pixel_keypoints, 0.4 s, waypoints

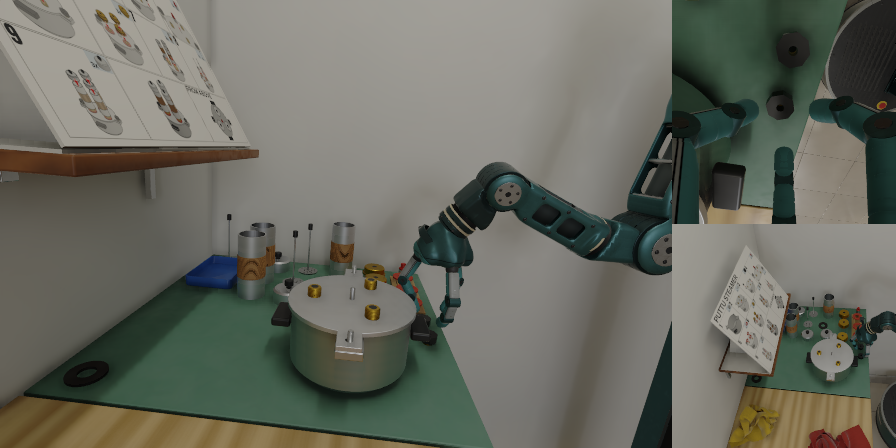R 176 154 618, -8 97 23, 92 16 -35, 49, tips 0 -33 152, 28 16 152, -28 16 152. Base. Camera 341, 7 -97 -22

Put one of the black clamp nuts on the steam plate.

R600569516570653516612669514t500500500i500500500m500500500 B500500500
